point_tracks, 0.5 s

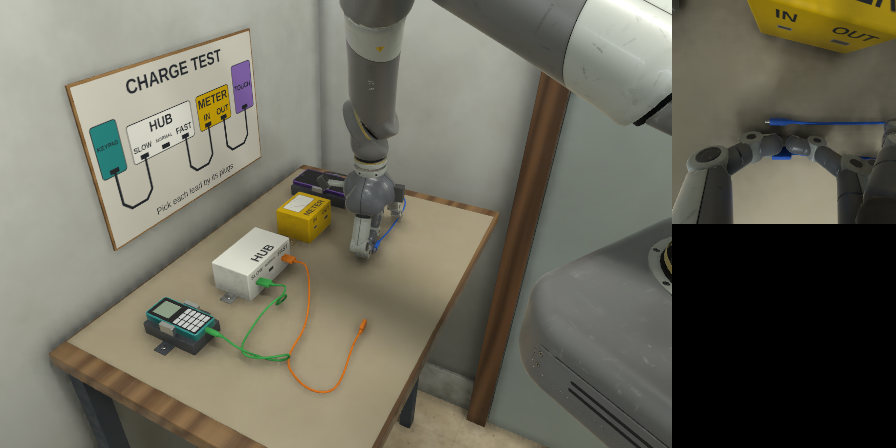R 66 44 1016, 2 82 58, 34 -55 76, 3, tips 0 -14 158, 30 125 157, 0 12 160, -30 121 160. Base. Camera 591, 0 -84 -54
0: (368.7, 194.6, 0.946)
1: (366.0, 248.3, 1.007)
2: (369.3, 241.8, 1.024)
3: (0.000, -0.014, 0.158)
4: (0.030, 0.125, 0.157)
5: (0.000, 0.012, 0.160)
6: (-0.030, 0.121, 0.160)
base: (0.000, 0.000, 0.000)

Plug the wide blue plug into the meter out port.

0: (390.5, 199.7, 0.930)
1: (386.4, 254.1, 0.991)
2: (389.5, 247.0, 1.009)
3: (0.000, -0.015, 0.158)
5: (0.000, 0.012, 0.161)
6: (-0.030, 0.126, 0.156)
